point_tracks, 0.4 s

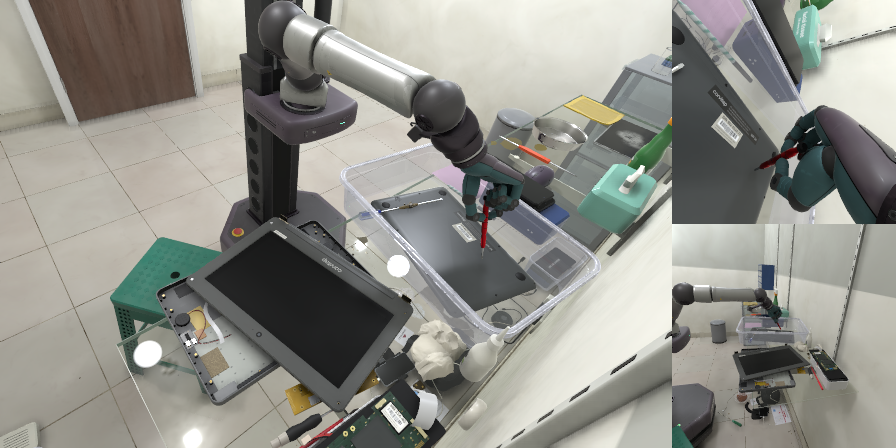R 273 -2 656, 9 96 26, 92 -18 35, 1, tips 18 34 106, 19 55 108, 7 45 63, -10 43 56, -22 42 51. Camera 503, 12 -71 -70
0: (487.8, 154.6, 0.625)
1: (482.4, 223.1, 0.652)
2: (491.3, 221.0, 0.660)
3: (0.018, 0.034, 0.106)
4: (0.019, 0.055, 0.108)
5: (0.007, 0.045, 0.063)
6: (-0.010, 0.043, 0.056)
7: (-0.022, 0.042, 0.051)

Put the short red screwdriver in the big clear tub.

0: (480.2, 160.6, 0.642)
1: (471.6, 225.9, 0.677)
2: (480.0, 223.9, 0.684)
3: (0.019, 0.039, 0.104)
4: (0.019, 0.050, 0.105)
6: (-0.011, 0.043, 0.056)
